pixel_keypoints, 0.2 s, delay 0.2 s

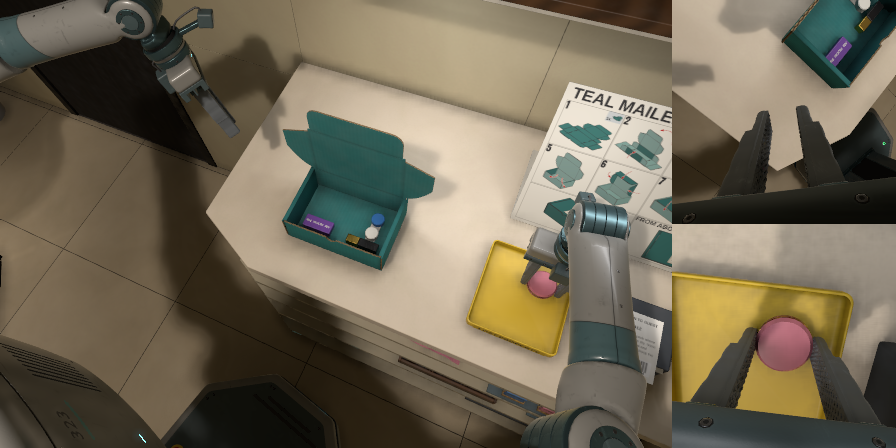R 409 118 928, 9 44 89, 89 37 -27, 55. L -209 -194 919, 39 53 75, 37 65 -66, 26. Base. Camera 934, -9 -44 -89

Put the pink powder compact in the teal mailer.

R727549485688573486723594488 L355281500 B500500500
